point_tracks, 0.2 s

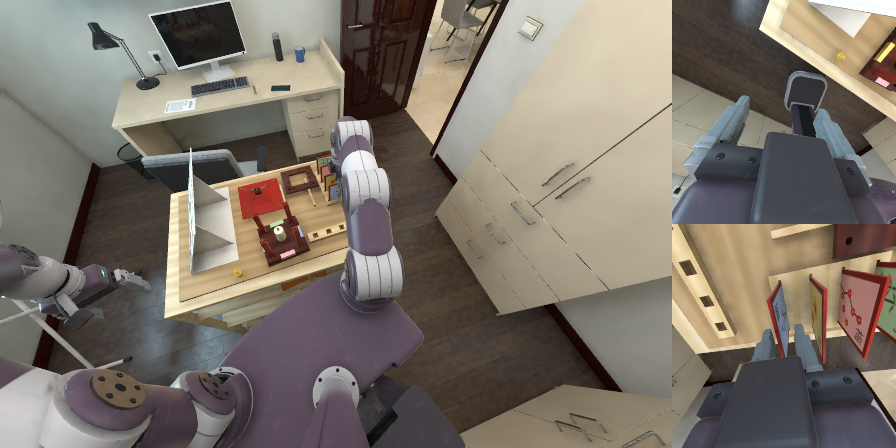R 16 -188 989, 0 51 86, -34 -81 48, 30. L -506 179 528, 0 50 87, 79 -53 31, 94. Base. Head -38 60. Camera 912, 0 -50 -87
0: (339.0, 159.8, 0.886)
1: (340.5, 184.4, 0.977)
2: (336.6, 176.3, 1.001)
10: (67.7, 285.9, 0.424)
11: (145.6, 284.2, 0.545)
12: (93.0, 314.9, 0.510)
base: (0.000, 0.000, 0.000)
head: (-0.662, 1.046)

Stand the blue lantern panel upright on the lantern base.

0: (339.1, 165.2, 0.912)
1: (340.6, 188.7, 1.003)
2: (336.7, 180.6, 1.027)
10: (67.9, 285.6, 0.424)
11: (145.8, 284.0, 0.545)
12: (93.1, 314.6, 0.510)
head: (-0.660, 1.046)
